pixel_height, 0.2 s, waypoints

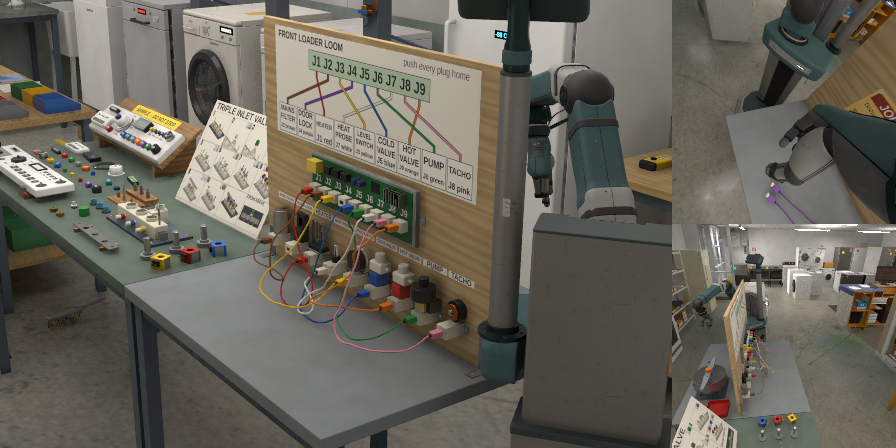R 483 715 2233, 26 93 25, -30 33 -90, 18, tips 15 23 124, 15 69 125, 6 43 75. Base. Camera 995, 0 33 94, 100 1 0

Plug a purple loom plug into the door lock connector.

R547195280t500500500i500500500m500500500 B509500509
